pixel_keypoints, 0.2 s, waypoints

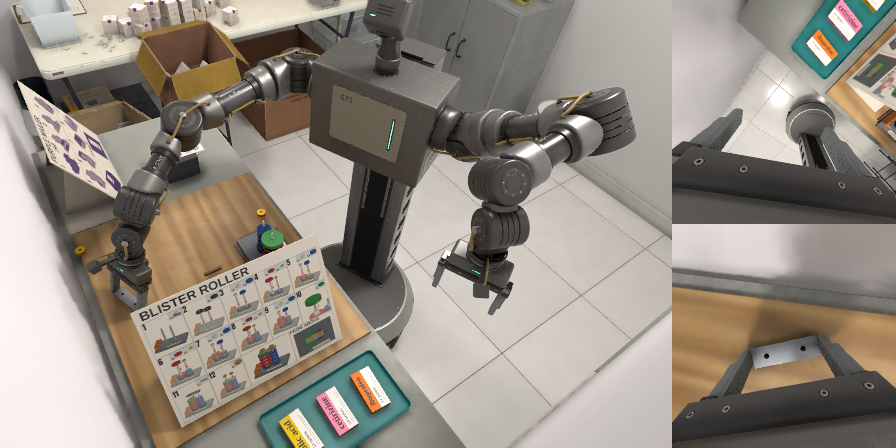R -538 190 1197, -27 82 51, -81 -48 34, 89. L 260 142 937, -8 66 75, -86 -42 28, 110. Base. Camera 1090, 8 -66 -75

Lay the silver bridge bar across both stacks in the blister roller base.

R294554500306623501280593499 L645550500 B500500500
